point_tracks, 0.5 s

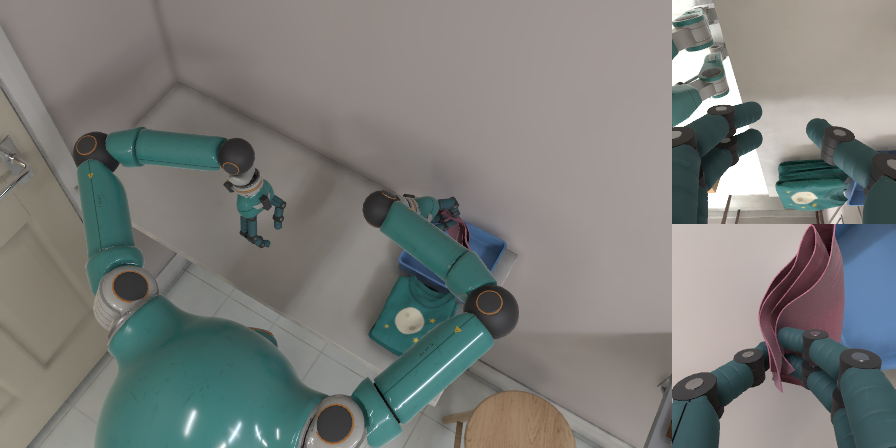R 250 -16 1505, 69 6 72, -59 62 52, 0, tips 0 -12 146, 12 3 146, -12 4 148. L -147 17 1514, 20 64 74, 63 -67 40, 32, tips 0 25 145, 12 -24 147, -12 -24 147. Base. Camera 2280, 1 -51 -86
0: (415.6, 212.0, 1.419)
1: (452.0, 213.0, 1.500)
2: (445.8, 218.6, 1.510)
3: (0.000, -0.012, 0.146)
4: (0.012, 0.003, 0.146)
5: (-0.012, 0.004, 0.148)
10: (252.6, 194.4, 1.425)
11: (276.5, 222.9, 1.525)
12: (260.6, 238.7, 1.504)
13: (0.000, 0.025, 0.145)
14: (0.012, -0.024, 0.147)
15: (-0.012, -0.024, 0.147)
base: (0.000, 0.000, 0.000)

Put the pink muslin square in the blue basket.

0: (431.0, 210.5, 1.430)
1: (469.4, 217.1, 1.504)
2: (462.8, 222.0, 1.515)
3: (0.000, 0.023, 0.124)
4: (0.012, -0.020, 0.131)
5: (-0.012, -0.025, 0.130)
10: (252.6, 194.4, 1.425)
11: (276.3, 223.0, 1.525)
12: (260.5, 238.7, 1.504)
13: (0.000, 0.026, 0.146)
